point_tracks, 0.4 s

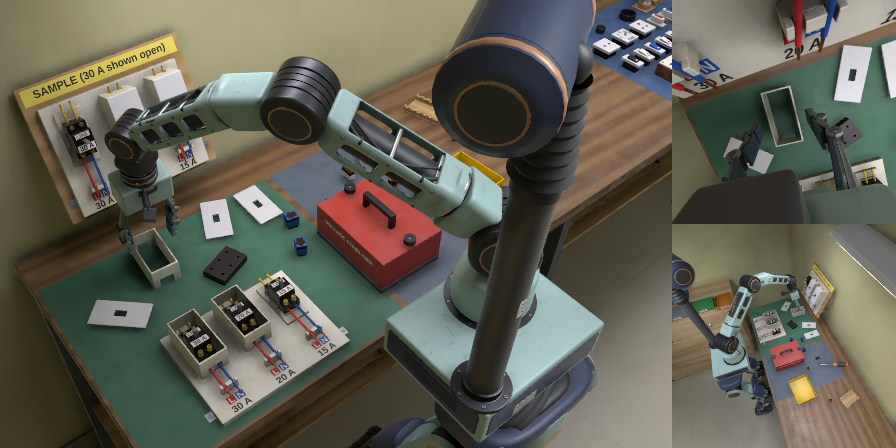R -359 21 1416, -9 59 80, 82 -41 40, 75. Base. Camera 1920, 1 -70 -71
0: (142.6, 195.3, 1.319)
1: (127.1, 244.1, 1.397)
2: (172.1, 223.7, 1.434)
base: (0.000, 0.000, 0.000)

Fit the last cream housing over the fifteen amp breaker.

0: (142.5, 199.8, 1.326)
1: (126.9, 248.1, 1.403)
2: (171.7, 227.7, 1.441)
